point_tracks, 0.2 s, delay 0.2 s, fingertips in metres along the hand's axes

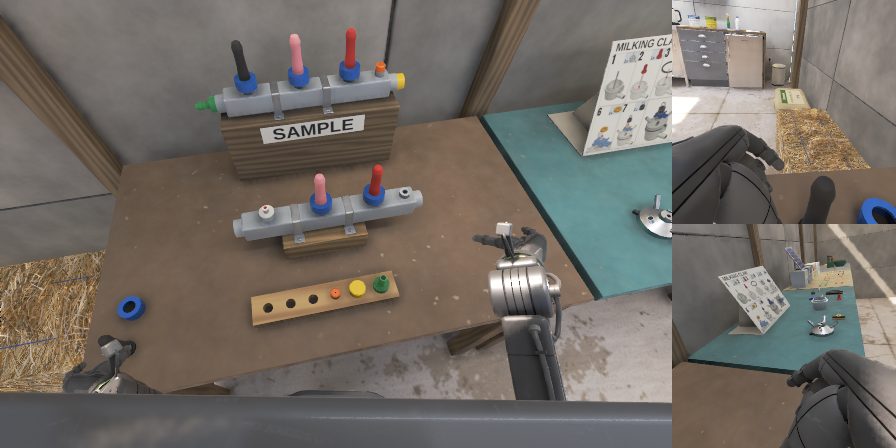R 316 20 607, -15 -26 95, 98 -16 11, 60, tips 13 -11 103, 13 88 104, 5 37 62, -9 34 55, -18 32 51. L -426 247 587, -26 -17 95, 93 -32 20, 44, tips 13 -1 104, 12 -77 105, 6 -37 62, -8 -34 55, -18 -33 50. Base. Head 1 58. Camera 710, 0 -53 -85
0: (552.2, 256.2, 0.492)
1: (482.2, 236.9, 0.603)
2: (521.4, 229.9, 0.611)
3 thumb: (0.013, -0.011, 0.103)
4 index: (0.013, 0.088, 0.104)
5 middle: (0.005, 0.037, 0.062)
6 ring: (-0.009, 0.034, 0.055)
7 little: (-0.018, 0.032, 0.051)
10: (67.8, 403.9, 0.473)
11: (121.0, 350.7, 0.593)
12: (83.7, 364.7, 0.580)
13 thumb: (0.013, -0.001, 0.104)
14 index: (0.012, -0.077, 0.105)
15 middle: (0.006, -0.037, 0.062)
16 ring: (-0.008, -0.034, 0.055)
17 little: (-0.018, -0.033, 0.050)
base: (0.000, 0.000, 0.000)
head: (0.014, 1.010)

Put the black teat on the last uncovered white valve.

0: (552.4, 256.2, 0.492)
1: (482.5, 236.9, 0.602)
2: (521.5, 229.9, 0.611)
3 thumb: (0.013, -0.010, 0.103)
4 index: (0.013, 0.089, 0.104)
5 middle: (0.005, 0.036, 0.062)
10: (74.0, 395.6, 0.489)
11: (122.1, 346.7, 0.608)
12: (91.0, 358.3, 0.597)
13 thumb: (0.013, -0.007, 0.104)
14 index: (0.012, -0.071, 0.105)
16 ring: (-0.009, -0.034, 0.055)
17 little: (-0.017, -0.033, 0.050)
